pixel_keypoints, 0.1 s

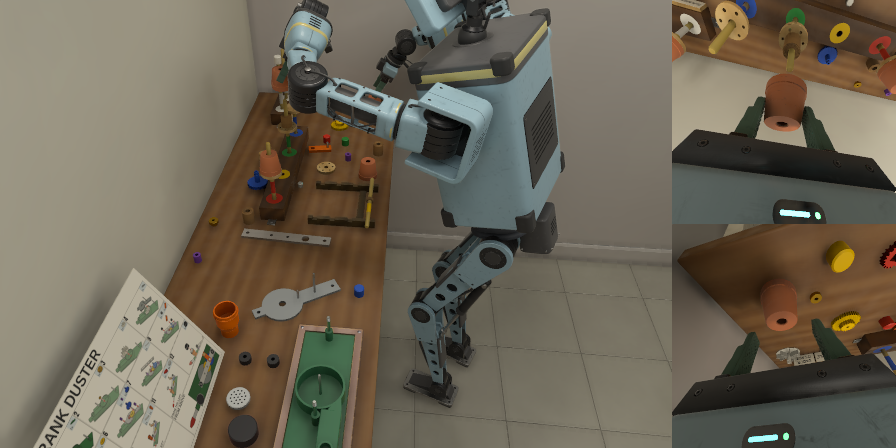R 151 -504 2068, -45 64 62, -12 65 -75, 74. L -158 -448 1646, -45 64 62, -12 65 -75, 51. Base. Camera 1877, -2 -76 -65

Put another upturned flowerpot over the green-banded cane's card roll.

R555259500 L463225501444283503449269499 B500500500
